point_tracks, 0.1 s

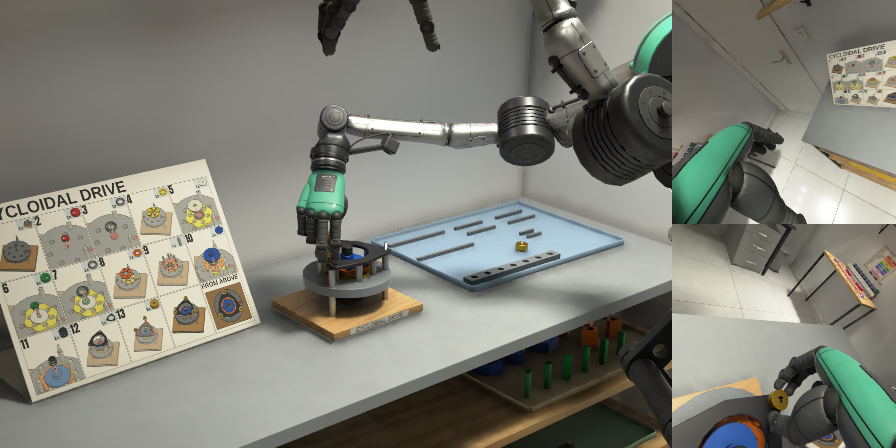R -8 50 1759, -1 94 34, -14 33 -93, 25, tips 15 27 124, 24 67 125, 6 67 125, -10 40 66, -21 39 59. L 51 -208 1198, 0 94 33, 100 -1 2, 96, tips 15 12 123, 21 -106 124, 4 -106 125, -13 -107 122, -28 -104 102. Base. Camera 1572, 0 -94 -34
0: (331.2, 184.4, 1.718)
1: (332.3, 248.0, 1.780)
2: (328.5, 257.7, 1.738)
3: (0.015, 0.027, 0.124)
4: (0.024, 0.067, 0.125)
5: (0.006, 0.067, 0.125)
6: (-0.010, 0.040, 0.066)
7: (-0.021, 0.039, 0.059)
10: (381.4, -68.4, 1.158)
11: (430.8, 40.3, 1.199)
12: (329.2, 40.9, 1.197)
13: (0.015, 0.012, 0.123)
14: (0.021, -0.106, 0.124)
15: (0.004, -0.106, 0.125)
16: (-0.013, -0.107, 0.122)
17: (-0.028, -0.104, 0.102)
base: (0.000, 0.000, 0.000)

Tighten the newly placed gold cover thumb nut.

0: (331.7, 184.5, 1.718)
1: (332.7, 248.8, 1.777)
2: (329.1, 257.1, 1.741)
3: (0.015, 0.031, 0.124)
4: (0.024, 0.063, 0.125)
5: (0.006, 0.063, 0.125)
6: (-0.010, 0.040, 0.065)
10: (381.9, -68.7, 1.159)
11: (431.2, 40.0, 1.200)
12: (329.6, 40.6, 1.197)
